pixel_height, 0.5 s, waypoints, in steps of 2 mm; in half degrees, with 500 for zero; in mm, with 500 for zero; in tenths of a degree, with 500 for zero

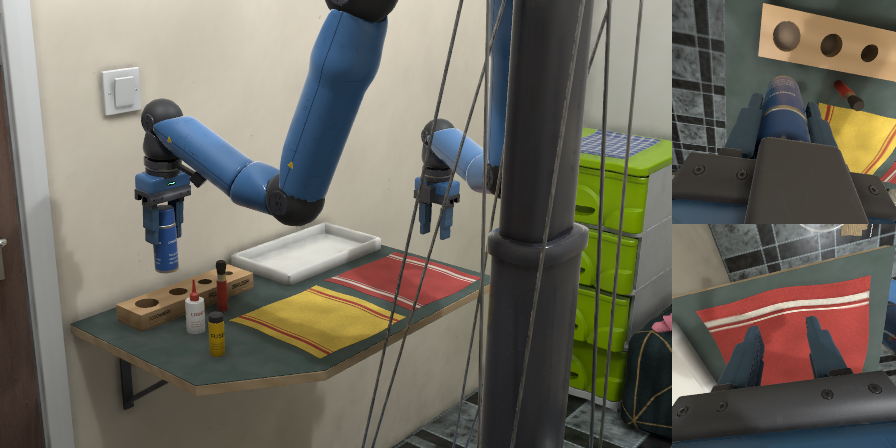R 230 656 1936, 0 100 0, 73 0 -68, 46. L -325 551 1603, -6 100 5, 66 0 75, 44. Base. Camera 1547, 0 31 95, 100 0 0

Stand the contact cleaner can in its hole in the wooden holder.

R434230445 L142251472500500501489 B500500500
